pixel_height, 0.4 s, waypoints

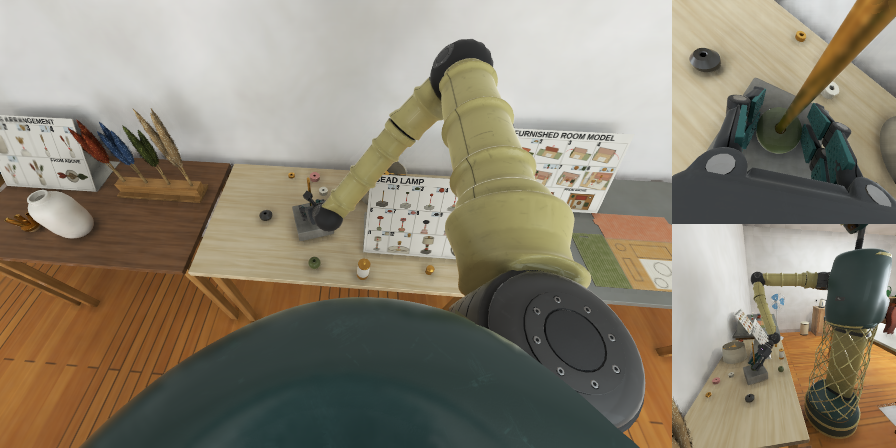R -94 827 650, -31 68 67, 91 0 42, 56. Base. Head -30 55. Camera 921, 0 82 57, 100 0 0

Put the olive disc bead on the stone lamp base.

R311209089499500500494 B500500500 E501500
